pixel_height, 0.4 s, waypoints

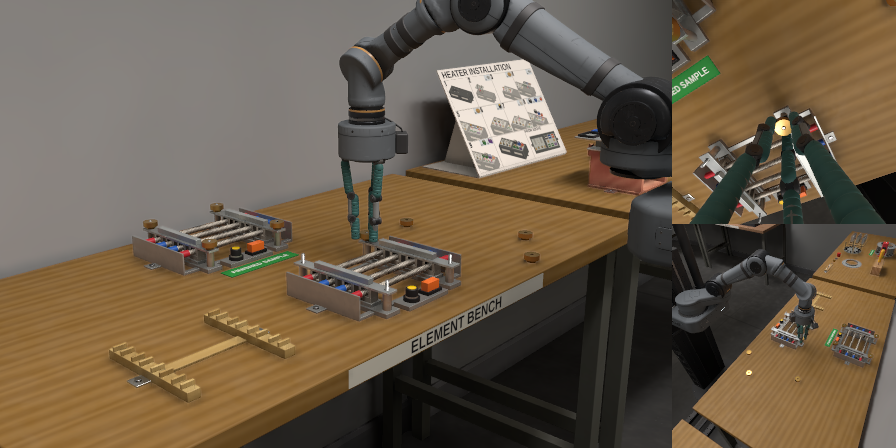R 51 430 1374, 0 100 0, 49 0 87, 25. Base. Camera 487, 0 29 96, 100 1 0

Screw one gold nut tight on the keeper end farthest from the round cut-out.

R365231057500496500494 B500500500
